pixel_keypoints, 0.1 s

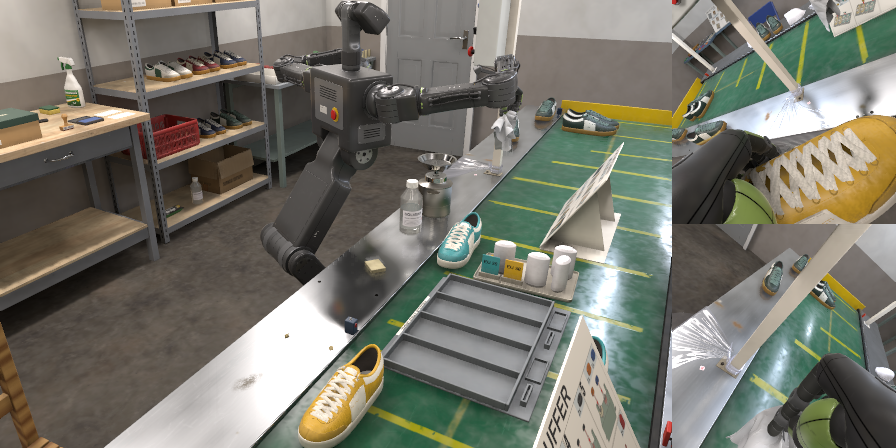R 620 -408 2033, 1 90 44, 53 -38 76, 0, tips 6 54 119, 19 37 120, 3 62 132, -12 47 122, -28 49 109. L 180 -508 2291, 2 90 44, -100 1 2, 74, tips 15 0 124, 21 -89 125, 4 -89 125, -12 -89 122, -27 -89 109. Base. Camera 837, -1 -90 -43

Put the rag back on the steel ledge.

R668288503t510508497i500500500m502479491r500501500l500500500 L542274500532318500551318500t502453493i499525498m500513499r500506500l500501501 B500500500
